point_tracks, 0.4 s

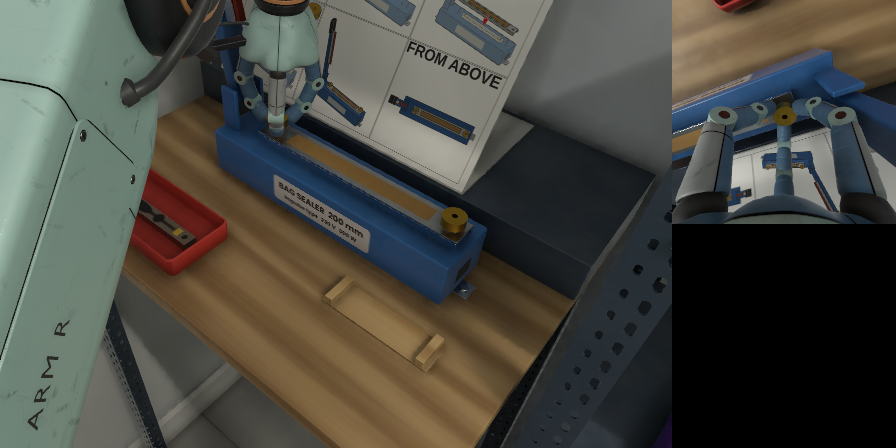R -72 -133 729, -10 68 73, -1 -73 68, 22, tips 0 -19 145, 17 10 146, -16 9 145. Base. Camera 517, 4 -72 -70
0: (279.6, 27.2, 0.642)
1: (275.8, 126.5, 0.715)
2: (277.7, 106.0, 0.744)
3: (0.000, -0.019, 0.145)
4: (0.017, 0.010, 0.146)
5: (-0.016, 0.009, 0.145)
base: (0.000, 0.000, 0.000)

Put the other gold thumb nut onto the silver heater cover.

0: (280.7, 28.2, 0.643)
1: (270.7, 122.2, 0.721)
2: (282.5, 111.4, 0.739)
3: (0.000, -0.017, 0.144)
4: (0.013, 0.008, 0.144)
5: (-0.014, 0.007, 0.144)
